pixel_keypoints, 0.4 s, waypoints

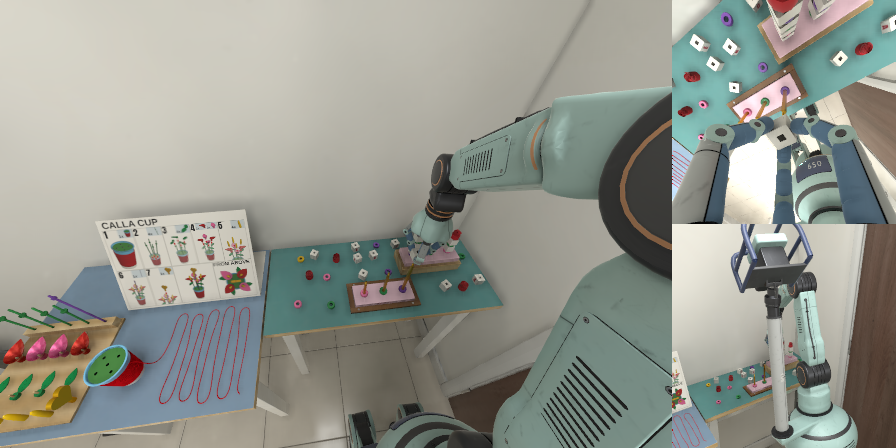R 226 78 610, -2 69 73, 60 59 -54, 25, tips 0 -22 146, 16 8 145, -19 11 146. Base. Camera 1523, 0 -69 -72

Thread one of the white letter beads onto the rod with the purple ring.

R592511544574547532583558547t500505498i498500499m504494497 B500500500
